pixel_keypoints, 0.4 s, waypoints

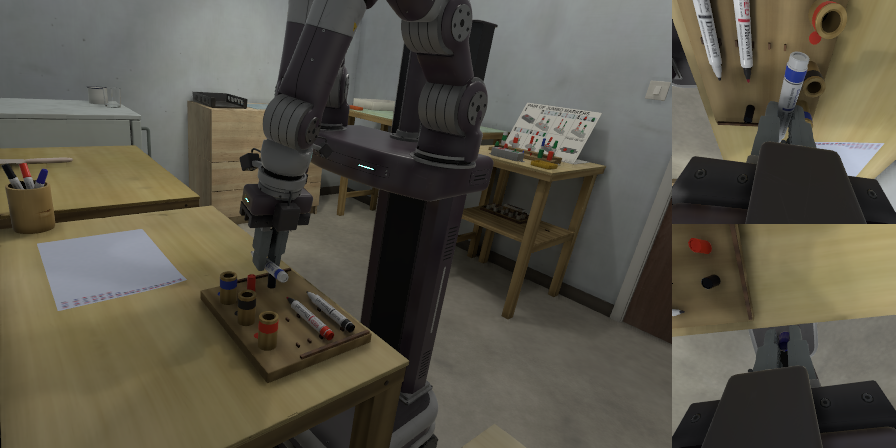R -119 -25 852, -19 91 36, -67 -39 63, 13. L -111 56 678, -23 87 44, -84 5 -54, 14. Base. Camera 1155, 10 -93 -35

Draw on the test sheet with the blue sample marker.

R437388526438477525433473517 L417394549400499536412499521 B500500500
